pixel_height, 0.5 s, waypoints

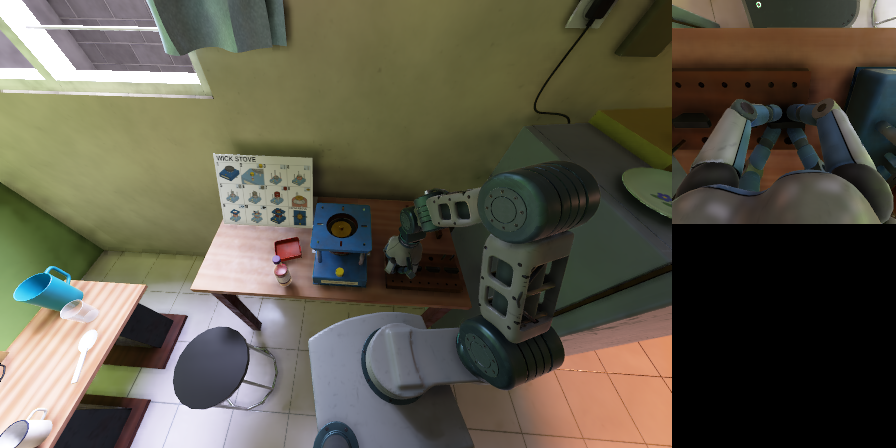R 211 721 374, 0 100 0, -66 0 75, 18, tips 0 -18 158, 19 0 158, 0 19 158, -20 0 158. Base. Head -11 52. Camera 772, 0 79 61, 100 0 0

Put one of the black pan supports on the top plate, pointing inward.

R398260087500483500482t500509495i488500494m500487494r513500493 B500500500 E501500
